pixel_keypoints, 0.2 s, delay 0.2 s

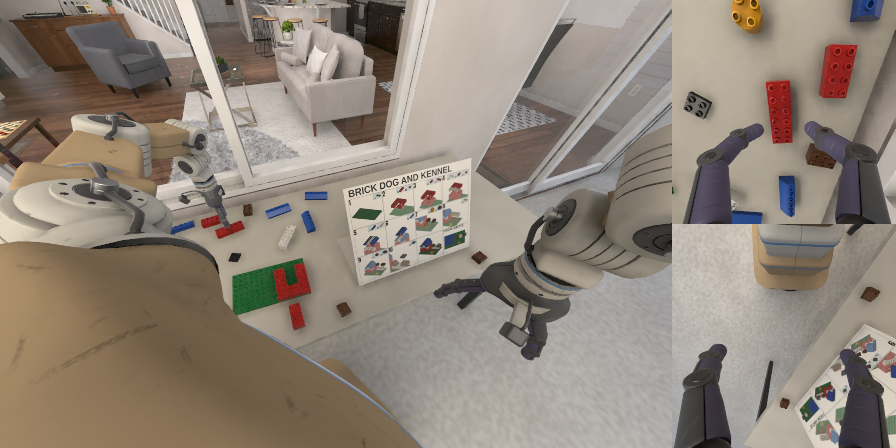R 248 164 384, 0 67 74, -74 -50 45, 126, tips 0 -74 146, 0 74 147. L -389 -18 790, 0 66 75, -50 -65 58, 46, tips 0 32 146, 0 -31 146. Base. Head 42 48. Camera 639, 0 -67 -75

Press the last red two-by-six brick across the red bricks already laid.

R687594501 L380466537391495528394510537t500500500i500500500 B500500500 E499500
